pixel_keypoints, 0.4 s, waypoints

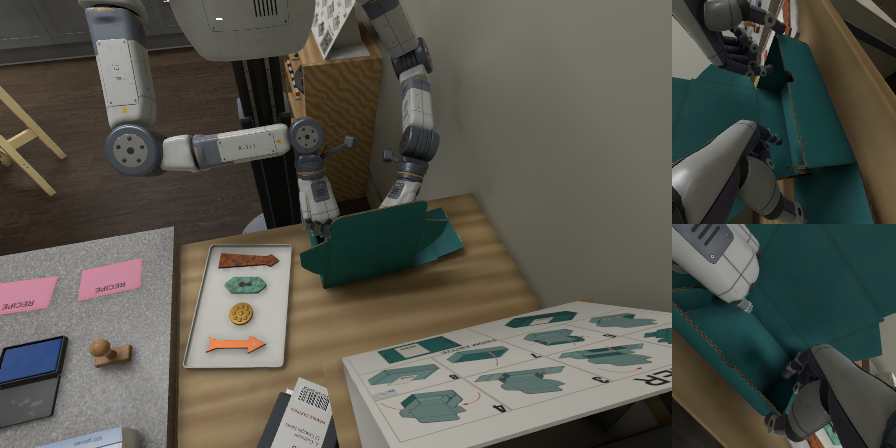R -35 9 829, -16 57 80, 42 78 -47, 34, tips 15 14 124, 15 81 125, 6 43 75, -11 41 67, -21 39 60. L 154 33 844, 31 87 39, 81 -46 38, 63, tips 14 7 124, 14 -100 125, 6 -43 71, -10 -41 62, -21 -39 56. Base. Camera 747, 2 -59 -81

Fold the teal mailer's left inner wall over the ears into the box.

R486449482477488486491515483t500499500i500500500m500500500r501499499l500500499 L557431463582487477555515469t501505499i501494498m500500502r500500503l500500504 B500500500
